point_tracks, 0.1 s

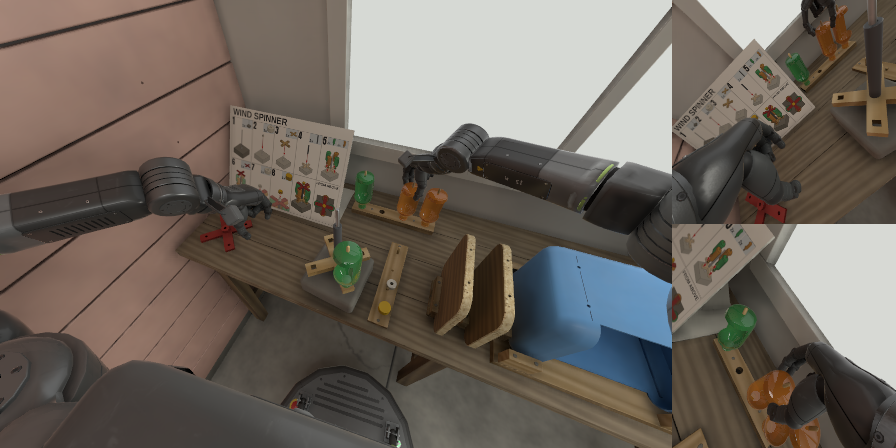R 216 -101 676, 1 63 78, -14 -77 62, 48, tips 15 14 124, 23 77 125, 6 77 125, -10 40 59, -21 40 53. L -188 2 572, 1 63 78, -51 67 -54, 35, tips 15 -12 124, 15 -81 125, 6 -44 74, -10 -40 66, -22 -39 59. Base. Head 16 48. Camera 1366, -1 -63 -78
0: (423.2, 150.6, 0.583)
1: (415.6, 195.7, 0.655)
2: (407.5, 179.4, 0.697)
3: (0.015, 0.014, 0.124)
4: (0.023, 0.077, 0.125)
5: (0.006, 0.077, 0.125)
6: (-0.010, 0.040, 0.059)
7: (-0.021, 0.040, 0.053)
10: (240.7, 186.2, 0.479)
11: (248.3, 231.7, 0.558)
12: (264.2, 216.1, 0.587)
13: (0.015, -0.012, 0.124)
14: (0.015, -0.081, 0.125)
15: (0.006, -0.044, 0.074)
16: (-0.010, -0.040, 0.066)
17: (-0.022, -0.039, 0.059)
base: (0.000, 0.000, 0.000)
head: (0.272, 0.842)

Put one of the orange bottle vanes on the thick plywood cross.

0: (423.3, 150.7, 0.582)
1: (414.7, 193.8, 0.659)
2: (408.4, 181.0, 0.693)
3: (0.015, 0.029, 0.122)
4: (0.023, 0.071, 0.124)
5: (0.006, 0.070, 0.123)
6: (-0.010, 0.041, 0.058)
7: (-0.021, 0.041, 0.052)
10: (240.7, 186.2, 0.479)
11: (248.4, 231.6, 0.558)
12: (264.2, 216.1, 0.587)
13: (0.015, -0.013, 0.124)
14: (0.015, -0.082, 0.125)
16: (-0.010, -0.040, 0.065)
17: (-0.021, -0.039, 0.059)
